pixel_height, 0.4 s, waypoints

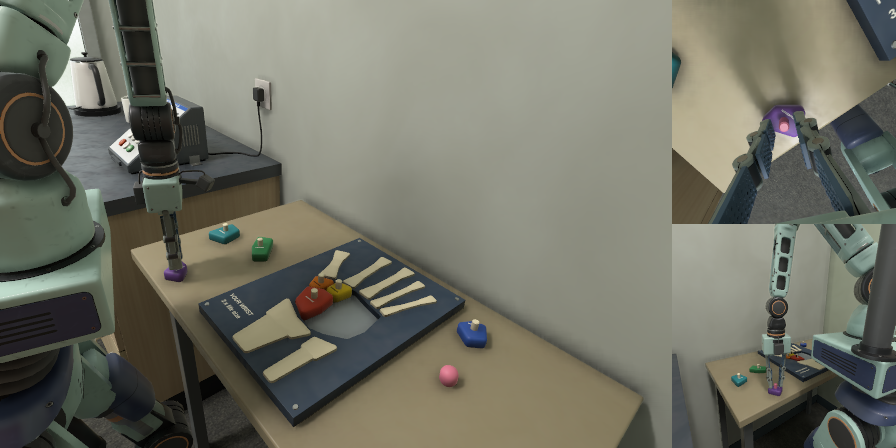R -316 466 709, 0 100 0, 31 0 -95, 27. Base. Camera 516, 2 47 88, 100 -5 0

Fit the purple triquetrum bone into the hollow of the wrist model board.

R174256047500500500480 B500500500
